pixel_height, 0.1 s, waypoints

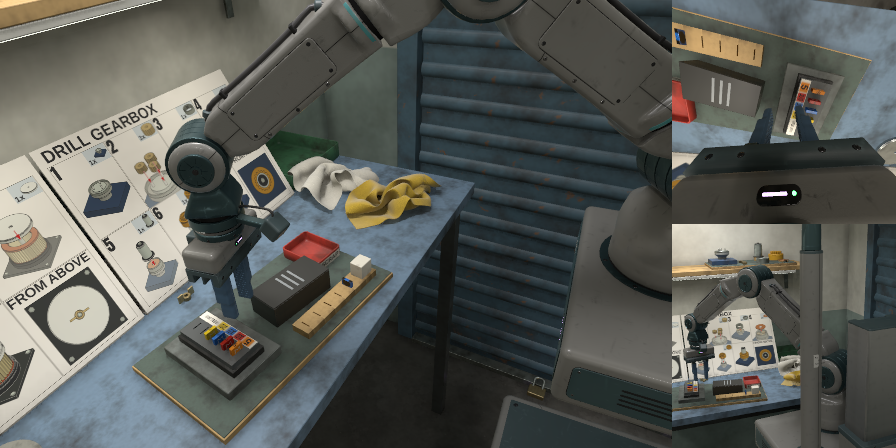R -172 468 520, 0 100 0, -35 0 -94, 32. Base. Camera 557, -4 56 83, 100 7 0

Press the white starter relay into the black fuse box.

R270281091500464499500 B500500500
